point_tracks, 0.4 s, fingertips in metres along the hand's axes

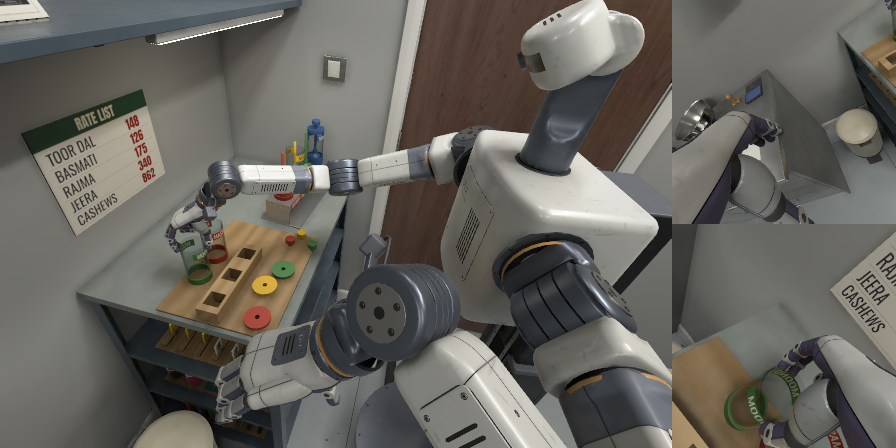R -383 59 885, -7 79 61, -99 1 -13, 63, tips 15 8 124, 23 85 125, 6 86 126, -10 40 66, -22 39 60. L -62 200 397, -7 79 61, 99 11 -2, 96, tips 15 12 123, 21 -106 124, 4 -106 125, -13 -107 122, -28 -104 102. Base. Camera 1589, 7 -79 -61
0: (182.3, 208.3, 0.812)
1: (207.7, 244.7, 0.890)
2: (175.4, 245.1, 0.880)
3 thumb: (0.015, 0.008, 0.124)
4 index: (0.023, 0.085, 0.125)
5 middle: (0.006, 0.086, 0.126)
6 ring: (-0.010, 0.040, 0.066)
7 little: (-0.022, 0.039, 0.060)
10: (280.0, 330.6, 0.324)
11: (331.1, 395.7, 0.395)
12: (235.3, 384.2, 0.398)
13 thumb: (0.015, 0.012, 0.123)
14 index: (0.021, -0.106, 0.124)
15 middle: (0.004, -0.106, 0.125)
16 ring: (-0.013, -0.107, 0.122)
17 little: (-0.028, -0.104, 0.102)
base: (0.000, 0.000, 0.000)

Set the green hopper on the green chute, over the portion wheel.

0: (181.9, 206.8, 0.809)
1: (204.2, 243.5, 0.887)
2: (178.4, 243.8, 0.878)
3 thumb: (0.016, 0.027, 0.123)
4 index: (0.023, 0.077, 0.125)
5 middle: (0.006, 0.076, 0.124)
6 ring: (-0.010, 0.040, 0.063)
7 little: (-0.021, 0.040, 0.056)
10: (280.1, 330.6, 0.324)
11: (331.2, 395.7, 0.395)
12: (235.3, 384.1, 0.398)
